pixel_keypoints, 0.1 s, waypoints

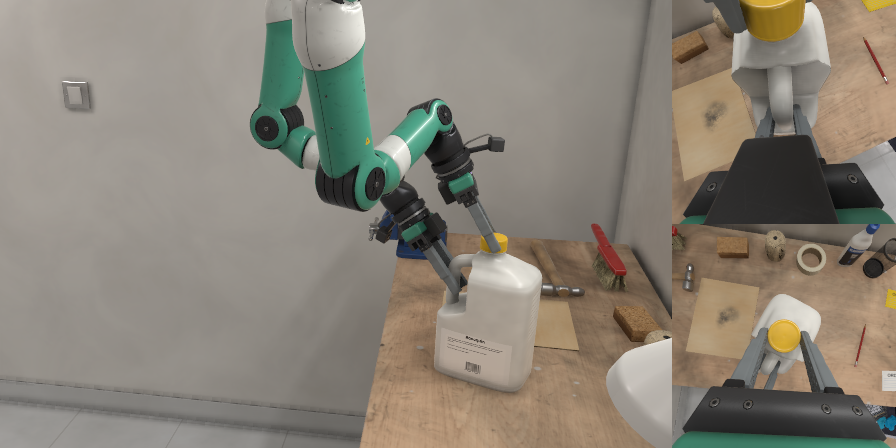R 278 27 1280, 49 84 24, -12 34 -93, 46. L 227 112 1344, 55 83 -2, -48 30 -82, 24. Base. Camera 738, 1 -94 -35

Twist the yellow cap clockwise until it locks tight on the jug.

R633426530665516490644527512 L584507501618590508621584493 B500500500
